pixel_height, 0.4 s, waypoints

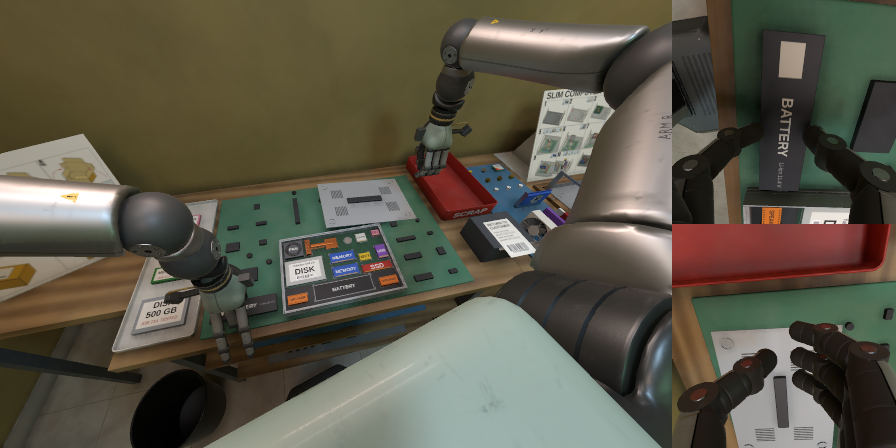R 265 415 566, -1 100 0, 21 0 -98, 10, tips 0 -15 144, 23 13 147, 0 13 147, -23 13 146. L -214 511 184, -1 100 3, -21 -3 98, 31, tips 0 25 145, 23 -102 129, 0 -24 146, -23 -102 129. Base. Head -25 50. Camera 550, 0 77 64, 100 0 0

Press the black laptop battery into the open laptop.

R422168135500500500501t500500500i500500500m500501500r500501500 L241305039500500500481t500491500i500500500m500499501r500500500 B500500500 E501500
